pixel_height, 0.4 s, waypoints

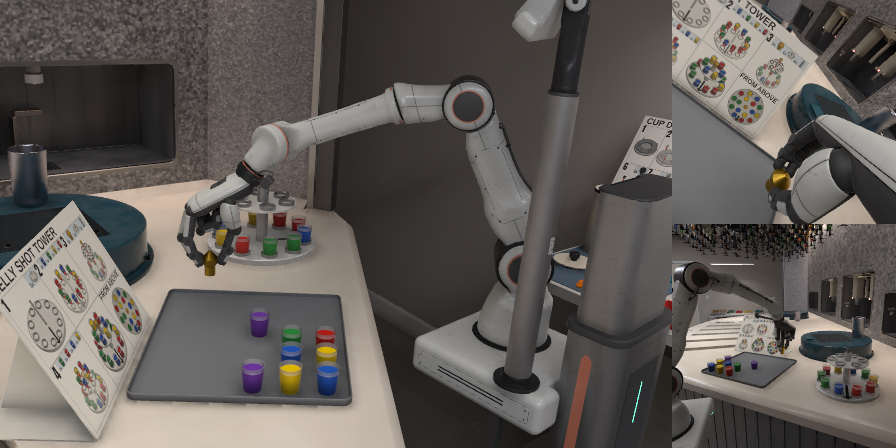R -241 596 1448, 0 100 0, -100 0 -8, 26, tips 21 43 176, 34 91 178, 8 90 177, -14 59 80, -31 59 72. Camera 719, 2 33 94, 100 -6 0

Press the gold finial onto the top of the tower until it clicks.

R224228156500516499485t503527491i498486496m500487495r500501499l501500500
